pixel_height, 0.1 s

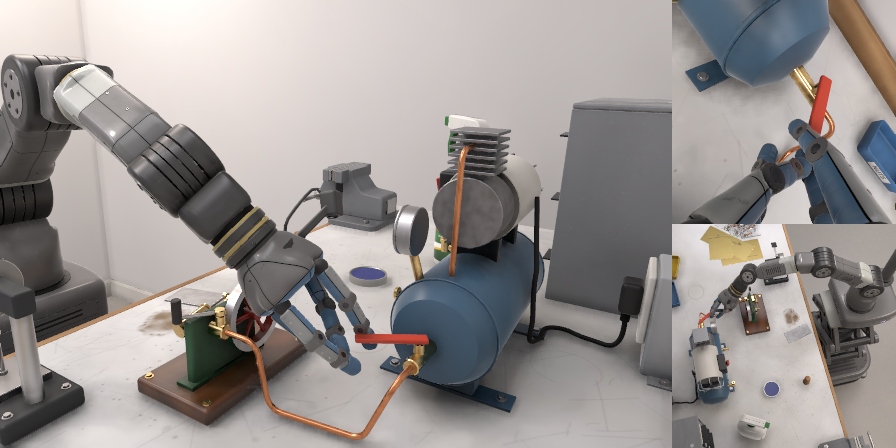R 18 244 436, 71 69 -11, -25 10 -96, 0, tips 0 20 112, 15 0 130, 0 24 130, -18 0 131. Camera 327, 1 28 96, 100 -2 0

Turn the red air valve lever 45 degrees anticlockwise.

R347350083500495500500t500503497i504500500m500496499r500500500
